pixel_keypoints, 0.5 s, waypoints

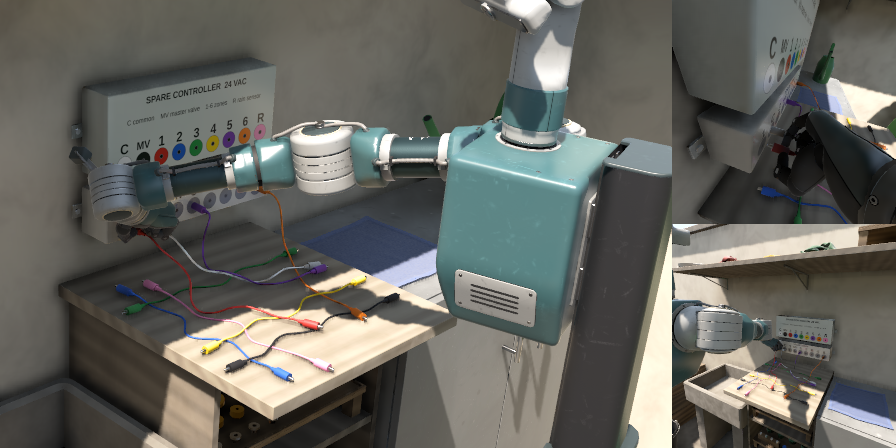R -335 19 1870, -32 61 73, 66 -41 63, 1, tips 18 36 106, 20 58 108, 6 45 62, -10 43 56, -22 42 51. Base. Camera 864, 9 -92 -38

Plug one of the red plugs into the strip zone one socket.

R308445500296518501303513499t502512493i501489494m500500501r500499500l501499501 B500500500
